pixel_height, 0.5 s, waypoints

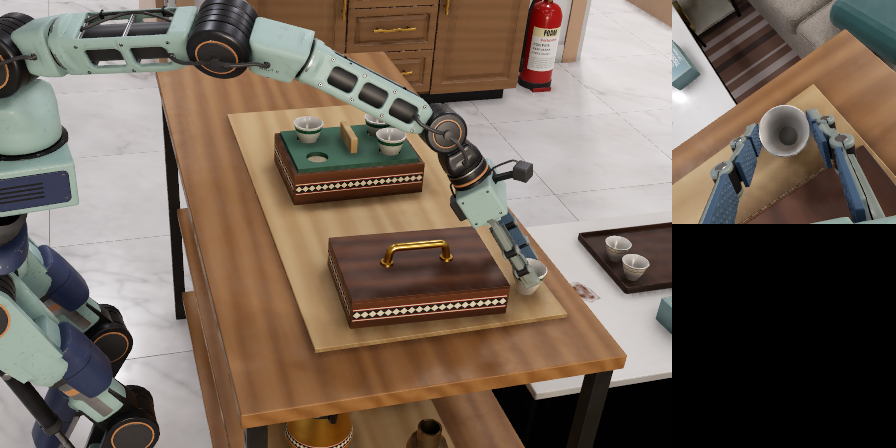R 348 836 1215, 58 81 -8, -13 -1 -99, 55. Base. Camera 897, 2 54 84, 100 -4 0

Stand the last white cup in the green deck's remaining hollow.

R518230114500506500494
